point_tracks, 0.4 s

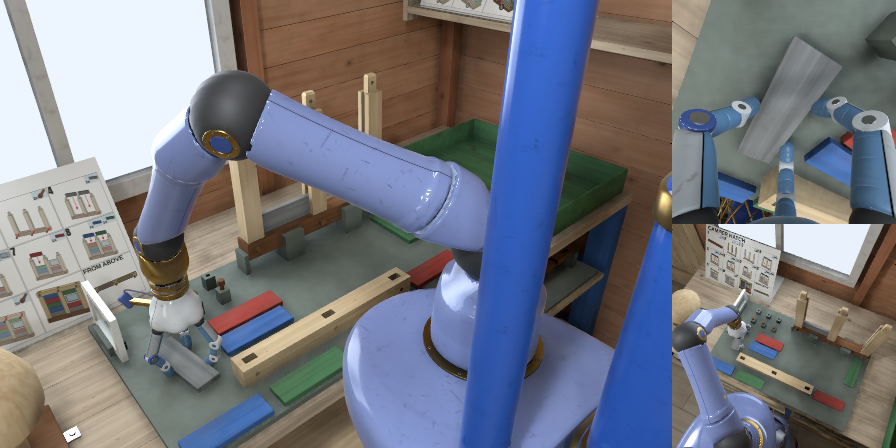R -262 234 992, 3 85 52, 68 -40 62, 60, tips 0 -36 147, 32 21 146, -33 23 146. Base. Camera 1519, -3 -85 -53
0: (173.4, 303.0, 0.930)
1: (166.1, 369.0, 0.967)
2: (204.4, 344.1, 1.017)
3: (0.000, -0.036, 0.147)
4: (0.032, 0.021, 0.146)
5: (-0.033, 0.023, 0.146)
base: (0.000, 0.000, 0.000)

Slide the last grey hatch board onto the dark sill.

0: (174.2, 290.5, 0.920)
1: (170.9, 354.5, 0.965)
2: (202.1, 333.4, 1.006)
3: (0.000, -0.019, 0.141)
4: (0.035, 0.014, 0.145)
5: (-0.029, 0.011, 0.144)
